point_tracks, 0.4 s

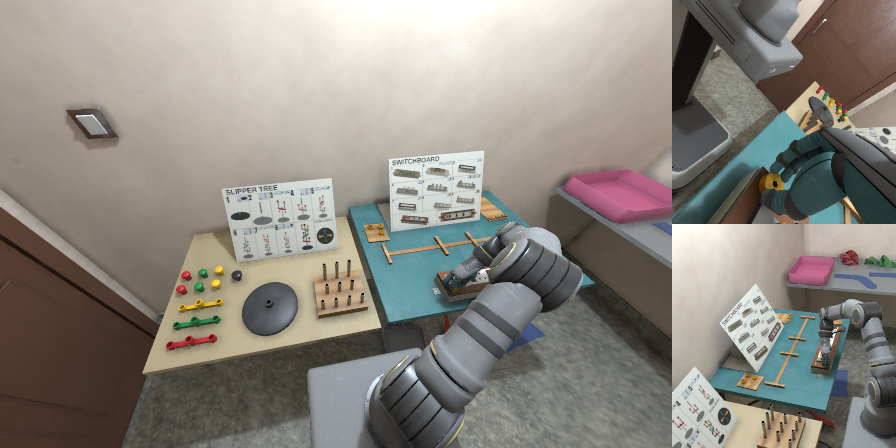R 372 193 699, 0 73 69, -98 15 -15, 16, tips 13 24 104, 20 52 106, 5 54 105. Base. Head -10 44. Camera 694, 0 -72 -69
0: (469.9, 261.5, 0.617)
1: (459.3, 283.9, 0.702)
2: (448.9, 286.1, 0.696)
3: (0.013, 0.024, 0.104)
4: (0.020, 0.052, 0.106)
5: (0.005, 0.054, 0.105)
base: (0.000, 0.000, 0.000)
head: (-0.173, 0.766)

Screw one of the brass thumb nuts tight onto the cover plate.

0: (469.9, 261.6, 0.617)
1: (457.4, 286.9, 0.694)
2: (450.7, 283.0, 0.704)
3: (0.014, 0.039, 0.100)
4: (0.018, 0.044, 0.103)
5: (0.004, 0.045, 0.102)
